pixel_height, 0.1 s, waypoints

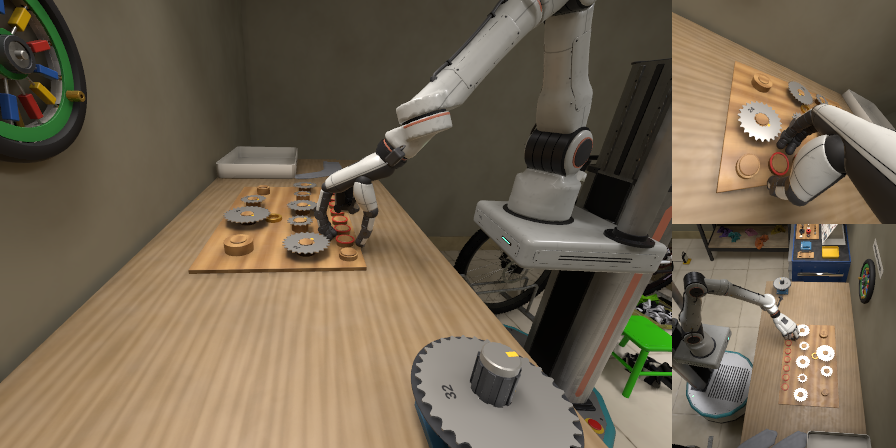R 30 288 615, 0 100 0, -90 0 44, 52, tips 22 29 177, 34 103 178, 9 103 178, -14 57 94, -31 55 85. Base. Camera 319, 1 39 92, 100 -3 0

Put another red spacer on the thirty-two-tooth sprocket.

R344234030500500500491t500505500i500495500m500495500r500500500l501500500 B500500500
